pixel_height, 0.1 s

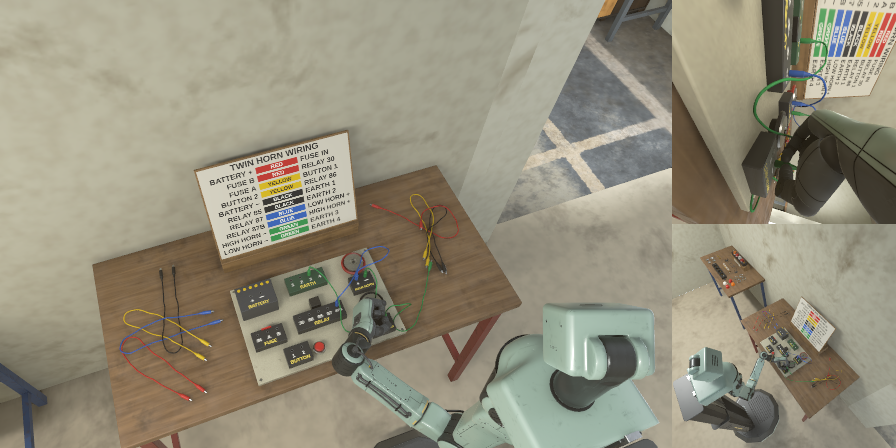R 195 1519 692, 77 54 33, -35 -6 93, 0, tips 19 44 128, 24 66 132, 8 54 76, -14 52 67. Base. Camera 1574, 2 83 56, 100 -3 0

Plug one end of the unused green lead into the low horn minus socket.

R385316047499500499500t507523486i506476482m500500500r500500500 B500500500
